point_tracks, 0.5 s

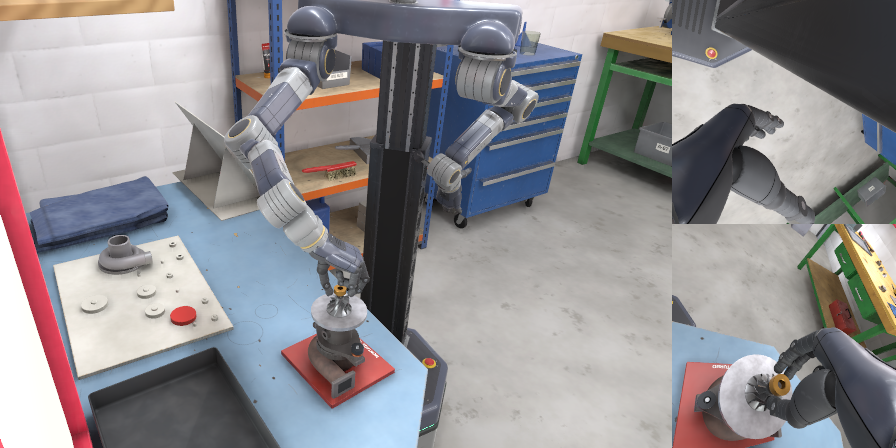R 9 130 1096, -3 86 51, 99 -4 13, 27, tips 15 26 125, 23 68 126, 7 68 125, -10 41 64, -22 39 58. L 371 -109 1642, 65 -24 72, 31 -79 -54, 96, tips 15 12 123, 21 -106 124, 4 -106 125, -13 -107 122, -28 -104 102. Base. Camera 869, 3 -86 -50
0: (341.6, 237.0, 1.035)
1: (327.7, 288.4, 1.093)
2: (350.9, 287.1, 1.099)
3: (0.015, 0.026, 0.125)
4: (0.023, 0.068, 0.126)
5: (0.007, 0.068, 0.125)
6: (-0.010, 0.041, 0.064)
7: (-0.022, 0.039, 0.058)
10: (438.0, 194.6, 1.555)
11: (467.0, 170.5, 1.611)
12: (450.3, 202.2, 1.673)
13: (0.015, 0.012, 0.123)
14: (0.021, -0.106, 0.124)
15: (0.004, -0.106, 0.125)
16: (-0.013, -0.107, 0.122)
17: (-0.028, -0.104, 0.102)
base: (0.000, 0.000, 0.000)

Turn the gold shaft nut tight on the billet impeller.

0: (342.7, 237.0, 1.034)
1: (329.6, 290.8, 1.086)
2: (350.5, 285.1, 1.104)
4: (0.023, 0.068, 0.125)
6: (-0.010, 0.041, 0.065)
7: (-0.021, 0.039, 0.059)
10: (438.3, 194.7, 1.555)
11: (467.2, 170.5, 1.611)
12: (450.6, 202.2, 1.673)
